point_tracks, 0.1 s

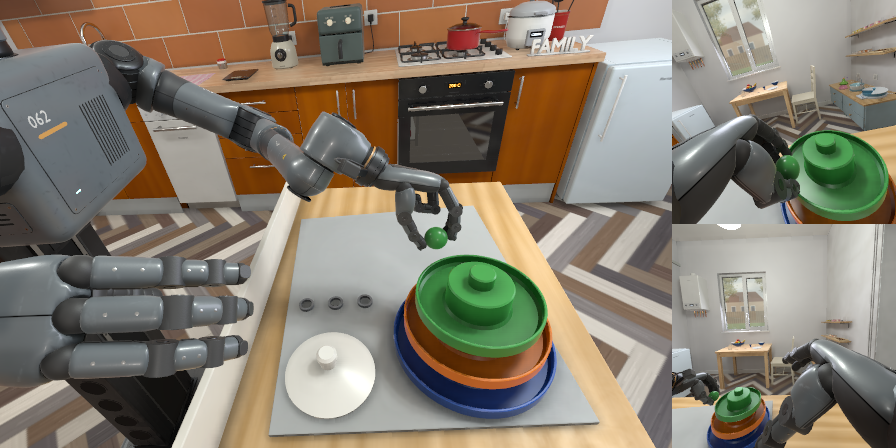R -116 54 258, 61 16 78, 79 -16 -59, 96, tips 17 -13 122, 29 106 123, 6 107 125, -18 107 121. L 159 17 541, 35 91 22, -94 35 3, 29, tips 17 -21 124, 25 -68 124, 6 -65 124, -13 -42 57. Camera 531, -10 -80 -59
0: (-55.8, 295.9, 0.165)
1: (146.5, 296.8, 0.292)
2: (227.9, 291.0, 0.224)
3: (0.017, -0.013, 0.122)
4: (0.029, 0.106, 0.123)
5: (0.006, 0.107, 0.125)
6: (-0.018, 0.107, 0.121)
10: (412.7, 162.2, 0.515)
11: (420.6, 239.2, 0.542)
12: (449.5, 228.6, 0.540)
13: (0.017, -0.021, 0.124)
14: (0.025, -0.068, 0.124)
15: (0.006, -0.065, 0.124)
16: (-0.013, -0.042, 0.057)

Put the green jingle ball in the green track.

0: (-55.3, 295.9, 0.165)
1: (146.7, 296.8, 0.292)
2: (228.3, 290.8, 0.224)
10: (427.0, 170.0, 0.513)
11: (441.0, 244.2, 0.542)
12: (460.8, 236.1, 0.541)
13: (0.018, -0.036, 0.121)
14: (0.024, -0.060, 0.123)
15: (0.006, -0.059, 0.122)
16: (-0.013, -0.042, 0.056)
